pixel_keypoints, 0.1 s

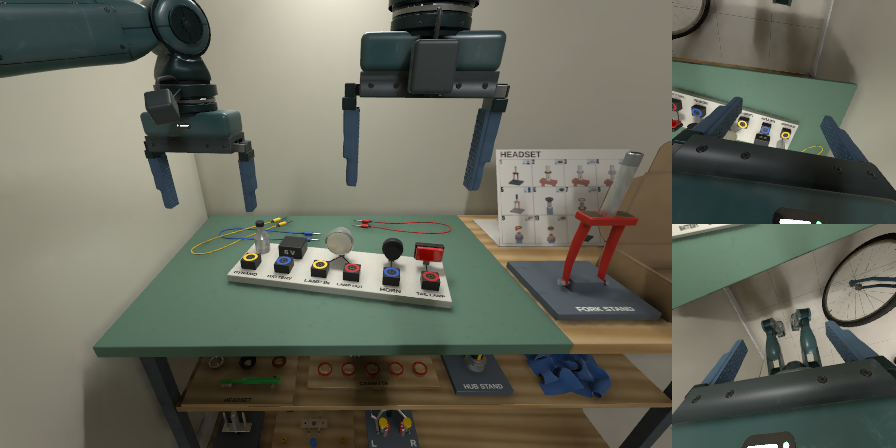R 77 -51 296, 0 89 45, 99 5 -9, 110. L -182 -34 419, 0 89 45, -100 -4 9, 110. Base. Head 6 27. Camera 461, 0 -89 -45

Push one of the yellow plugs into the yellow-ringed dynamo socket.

R590219502511422501639428501 L356331501332461501417466501 B530526467
